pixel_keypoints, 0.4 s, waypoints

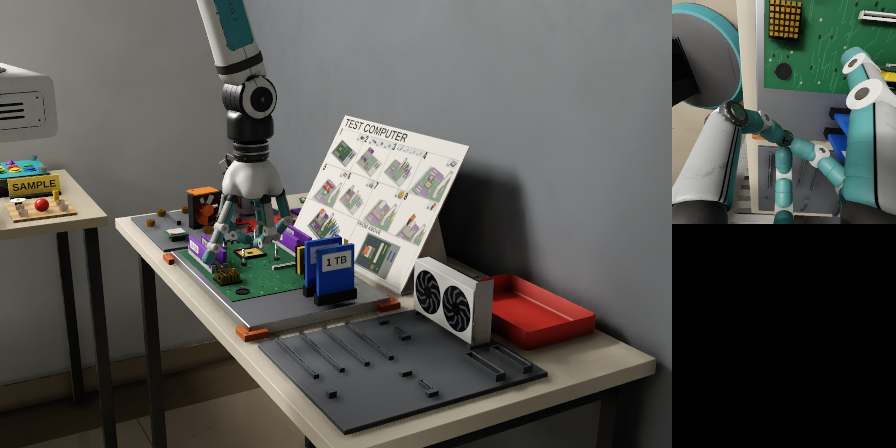R -139 35 1353, 0 96 28, 93 10 -35, 14, tips 0 -14 132, 89 -29 145, 9 12 132, -9 13 132, -100 -32 140. Base. Camera 555, 0 -96 -29

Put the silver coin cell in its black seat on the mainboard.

R405468542401565538412566544t500505496i500500500m497496497r504495496l500500500 B500500500
